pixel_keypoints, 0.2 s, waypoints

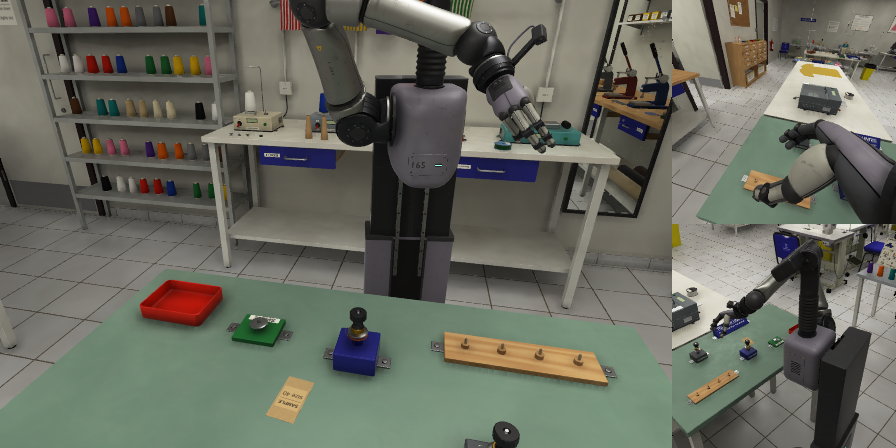R 324 -137 638, 64 76 14, -37 45 -81, 62, tips 13 2 104, 20 77 105, 5 77 105, -9 34 55. Base. Camera 501, 0 -91 -42

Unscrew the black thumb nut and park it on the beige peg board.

R643297475681391483669418487t500500500i500500500m500499500r500500500 B500500500
